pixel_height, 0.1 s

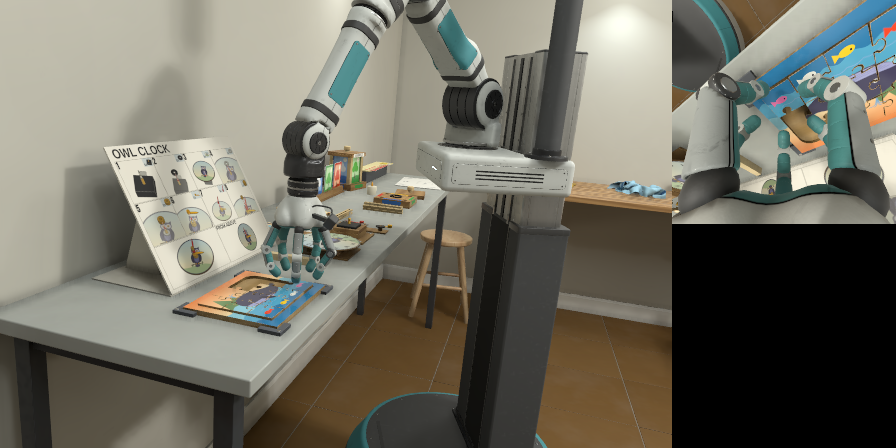R -55 340 1028, -2 100 -1, -96 -1 29, 64, tips 0 -41 146, 38 -13 147, 24 32 147, -23 32 147, -38 -12 147. Base. Camera 388, 1 23 97, 100 -6 0

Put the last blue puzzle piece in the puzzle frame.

R296246088494498507503t500499500i501500500m501501500r499501500l498500500 B500500500
